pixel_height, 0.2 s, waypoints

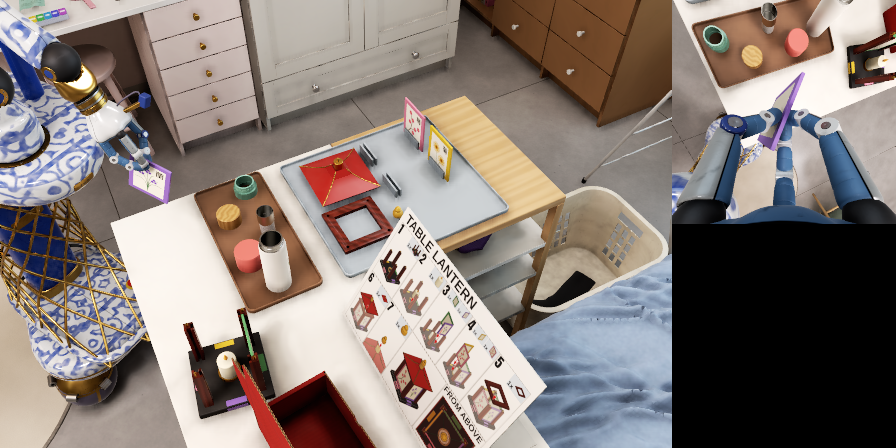R -442 930 990, 40 90 -14, -36 2 -93, 1, tips 0 -11 146, 5 4 146, -6 4 145. Base. Camera 1195, -3 75 66, 100 4 0

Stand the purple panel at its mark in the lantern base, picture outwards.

R136159271499500498505t500516491i483488487m517489488 B510449535
